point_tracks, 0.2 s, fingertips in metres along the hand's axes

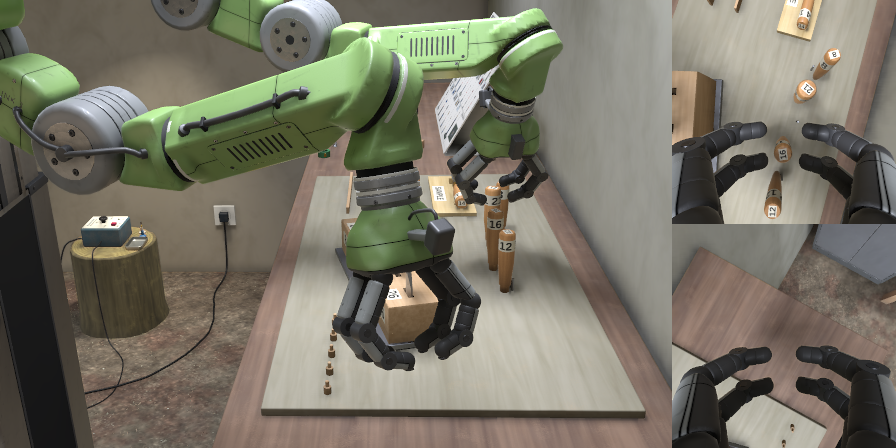R 75 128 725, 17 98 10, -89 20 -41, 23, tips 18 -19 130, 18 20 131, -18 20 131, -18 -19 130. L 234 -43 1176, -4 75 66, 98 -10 17, 33, tips 18 25 131, 18 -25 131, -18 -24 130, -18 24 130. Base. Camera 535, -3 -93 -38
0: (394.7, 234.4, 0.713)
1: (435.3, 355.3, 0.734)
2: (395.7, 367.7, 0.716)
3 thumb: (0.018, -0.019, 0.130)
4 index: (0.018, 0.020, 0.131)
5 middle: (-0.018, 0.020, 0.131)
6 ring: (-0.018, -0.019, 0.130)
10: (505.2, 128.5, 1.097)
11: (507.4, 192.9, 1.181)
12: (473.7, 196.3, 1.172)
13 thumb: (0.018, 0.025, 0.131)
14 index: (0.018, -0.025, 0.131)
15 middle: (-0.018, -0.024, 0.130)
16 ring: (-0.018, 0.024, 0.130)
base: (0.000, 0.000, 0.000)

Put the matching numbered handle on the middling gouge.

0: (394.7, 234.5, 0.713)
1: (435.3, 355.3, 0.734)
2: (395.7, 367.8, 0.716)
10: (505.2, 139.7, 1.102)
11: (507.4, 203.0, 1.186)
12: (473.9, 206.5, 1.177)
14 index: (0.018, -0.025, 0.130)
